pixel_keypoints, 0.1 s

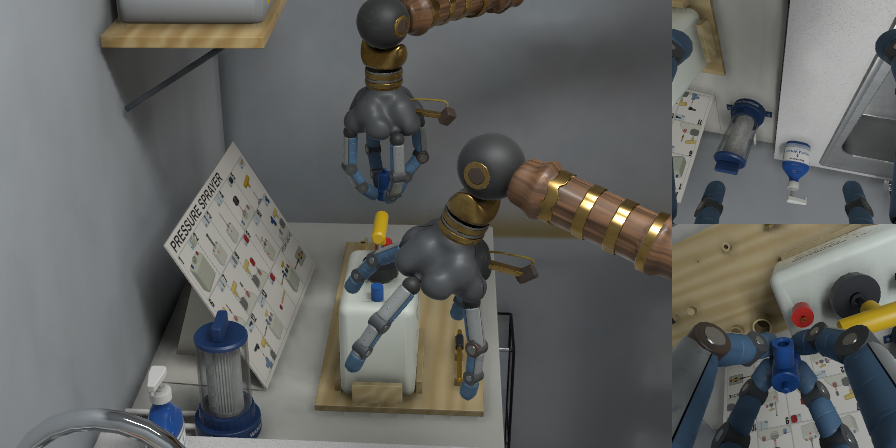R 81 -60 1849, 3 89 46, -95 17 -26, 21, tips 0 -20 177, 21 0 178, -1 20 178, -19 0 179. L 99 147 1503, -31 77 56, 67 59 -45, 195, tips 0 110 179, 110 0 179, 0 -110 179, -110 0 179. Base. Camera 1084, -3 -89 -45

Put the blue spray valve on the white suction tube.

R545335477554438475538440480t500526482i459500470m501461471r543500468 L605563500i500500500r500500500 B500500500
